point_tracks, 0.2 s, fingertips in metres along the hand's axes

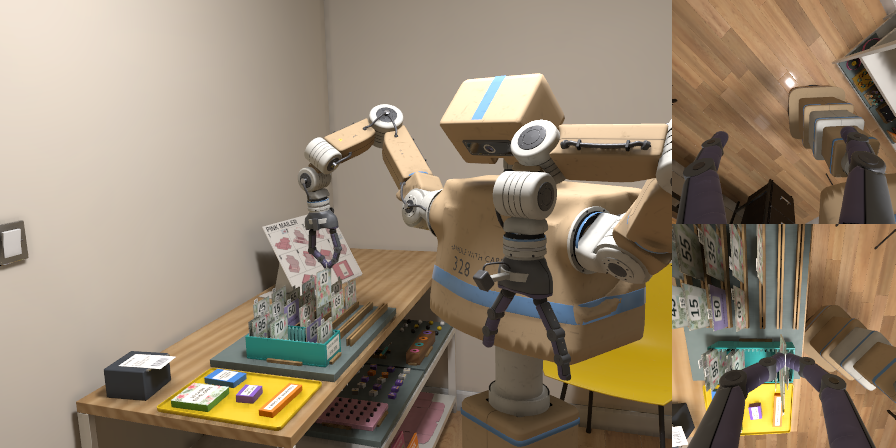R -23 106 1698, 14 97 22, 92 -5 -39, 0, tips 0 -5 145, 0 6 146. L 276 190 924, 5 98 18, -49 -13 86, 126, tips 0 75 146, 0 -74 147. Base. Camera 659, -5 -98 -18
0: (319.9, 219.3, 1.672)
1: (323.0, 262.4, 1.702)
2: (329.8, 262.2, 1.694)
3 thumb: (0.000, -0.005, 0.145)
4 index: (0.000, 0.006, 0.146)
10: (523.3, 273.3, 0.902)
11: (488.2, 337.9, 0.987)
12: (562.7, 368.9, 0.861)
13 thumb: (0.000, 0.075, 0.146)
14 index: (0.000, -0.074, 0.147)
base: (0.000, 0.000, 0.000)

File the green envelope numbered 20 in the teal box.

0: (319.4, 220.3, 1.670)
1: (322.3, 263.6, 1.698)
2: (329.1, 263.4, 1.690)
3 thumb: (0.000, 0.019, 0.130)
4 index: (0.000, -0.028, 0.122)
10: (523.4, 273.2, 0.902)
11: (488.2, 337.8, 0.987)
12: (562.7, 368.9, 0.861)
